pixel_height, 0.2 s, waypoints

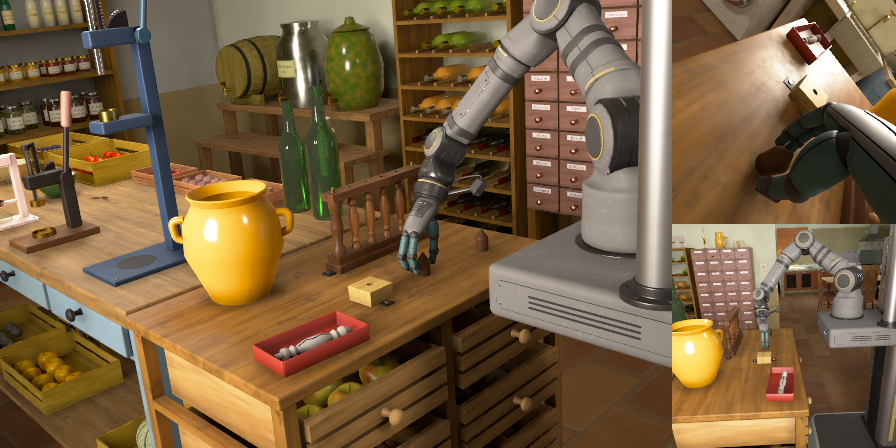R 113 484 1276, 4 100 3, -74 5 -68, 36, tips 13 15 104, 18 64 105, 3 64 105. Base. Camera 506, -3 30 95, 100 10 0

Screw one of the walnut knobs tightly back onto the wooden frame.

R423263020500500500501t500499500i500500500m500500500 B500500500
